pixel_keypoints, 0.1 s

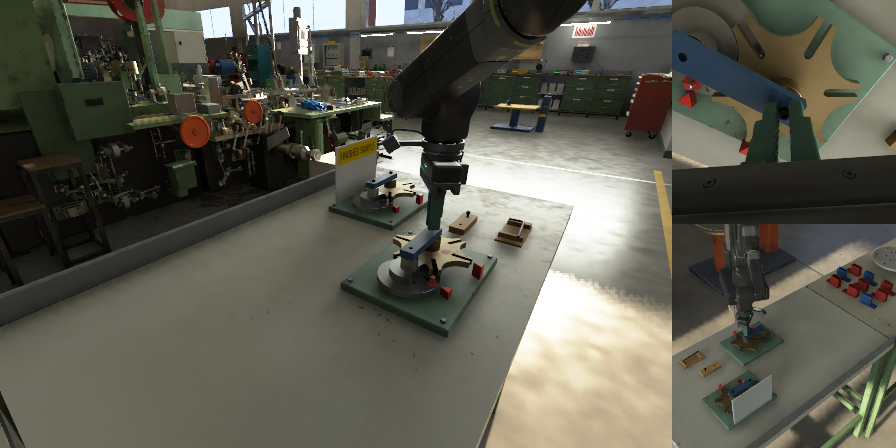R 181 -4 640, 1 90 43, 5 -43 90, 8. Base. Camera 376, -1 -90 -43

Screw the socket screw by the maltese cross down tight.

R604400499594497508597491493 B500500500
